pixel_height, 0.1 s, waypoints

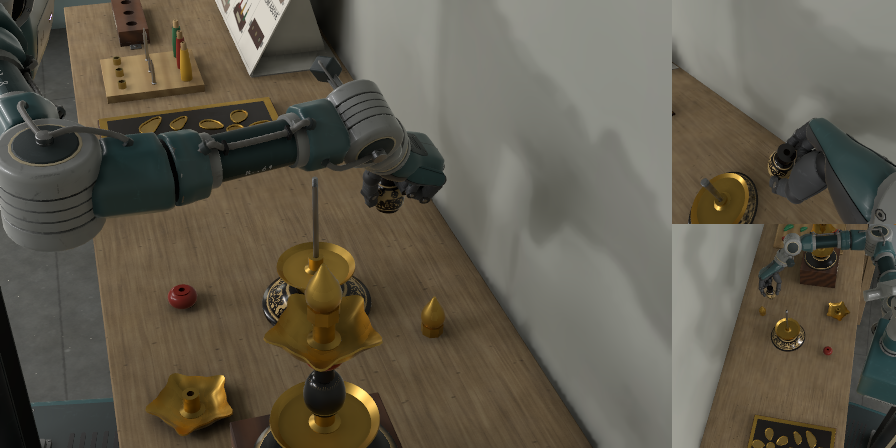R 68 669 1017, -21 92 34, 85 0 53, 21, tips 14 21 124, 15 70 125, 7 45 63, -10 42 56, -22 41 51. Base. Camera 888, 0 58 82, 100 0 0

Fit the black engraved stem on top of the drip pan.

R345160251500469501485t502517496i503481495m500500500r500500500l501500501 B500500500
